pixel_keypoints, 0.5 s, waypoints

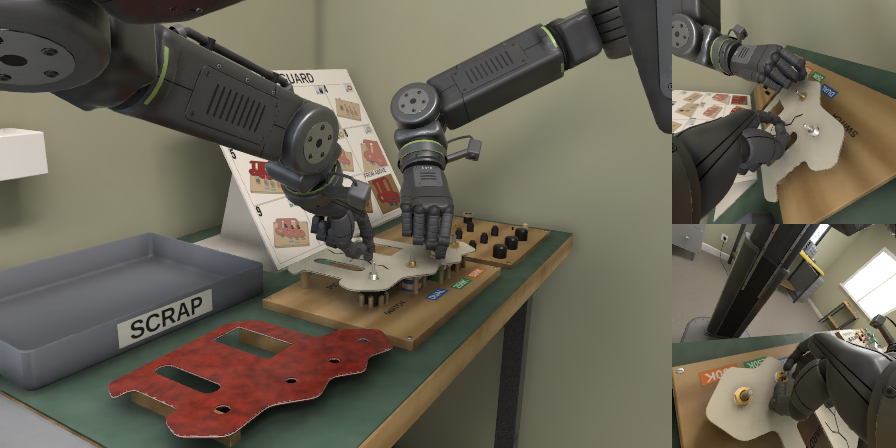R 126 43 770, -1 98 20, 1 20 -98, 9, tips 14 24 90, 15 56 91, 5 36 62, -8 33 55, -18 33 49. L 3 51 714, -9 92 37, -52 27 -81, 0, tips 27 -66 80, 24 -92 102, 5 -33 54, -8 -32 50, -19 -32 46. Base. Camera 273, 1 -96 -26

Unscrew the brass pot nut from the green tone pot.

R607408500605545495589548516t500503500i500496500m500500501r500500500l500500501 L513433508494583498504574504t500500500i499522504m500500500r500500500l500500500 B500500501
